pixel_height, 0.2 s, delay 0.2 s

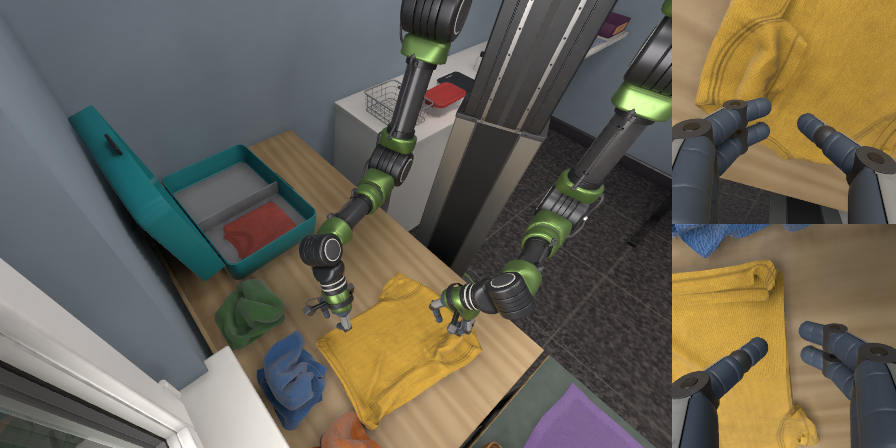R 27 859 393, 0 100 0, -55 0 83, 26, tips 0 -22 146, 12 21 147, -12 21 147. L 317 849 381, 0 100 0, -83 -1 55, 22, tips 0 20 146, 12 -19 146, -12 -19 147. Base. Camera 942, 3 77 64, 100 -3 0

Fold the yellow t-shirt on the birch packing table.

R334317083500500500501t500500500i500500500m500500500 L448324086499503499502t500501500i500500500m500499500 B500500500
